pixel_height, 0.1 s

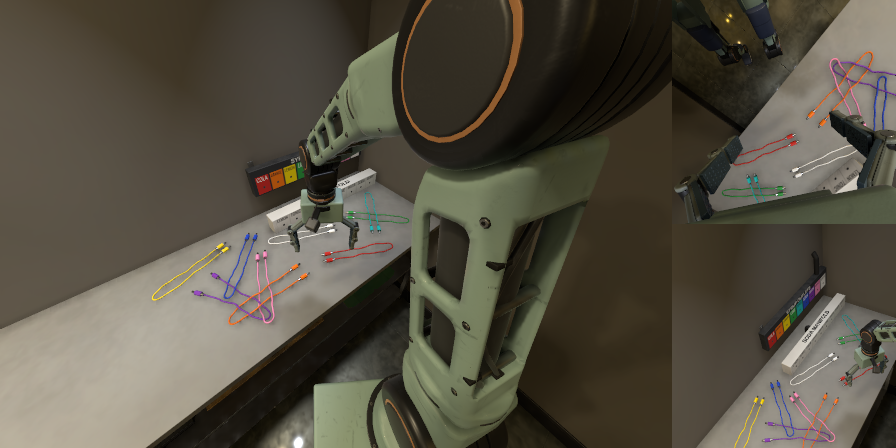R -32 486 408, 0 100 0, -100 0 -7, 138. Base. Head -4 44. Camera 757, 0 69 72, 100 0 0

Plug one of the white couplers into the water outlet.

R324247270500500500500 B519467536 E501501
